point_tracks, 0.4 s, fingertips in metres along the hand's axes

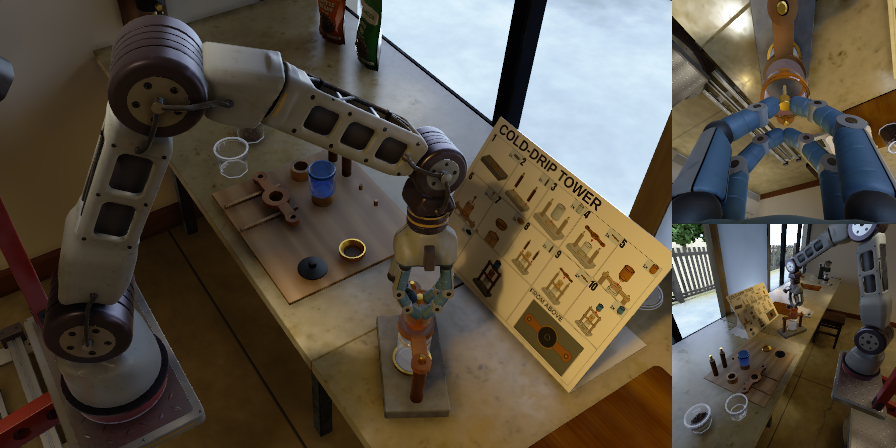R 132 123 1118, 0 83 56, 100 -2 2, 7, tips 19 -10 146, 18 13 146, -18 4 146, -18 -6 146. Base. Camera 1089, 0 -70 -71
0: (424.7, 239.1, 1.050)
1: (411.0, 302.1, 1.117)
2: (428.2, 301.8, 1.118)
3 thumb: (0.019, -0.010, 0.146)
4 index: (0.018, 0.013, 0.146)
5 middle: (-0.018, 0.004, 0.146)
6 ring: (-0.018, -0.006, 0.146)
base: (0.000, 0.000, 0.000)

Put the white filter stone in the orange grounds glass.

0: (424.0, 243.5, 1.057)
1: (412.8, 305.8, 1.124)
2: (425.5, 305.6, 1.124)
3 thumb: (0.019, -0.002, 0.143)
4 index: (0.018, 0.001, 0.142)
5 middle: (-0.018, -0.008, 0.141)
6 ring: (-0.018, 0.005, 0.141)
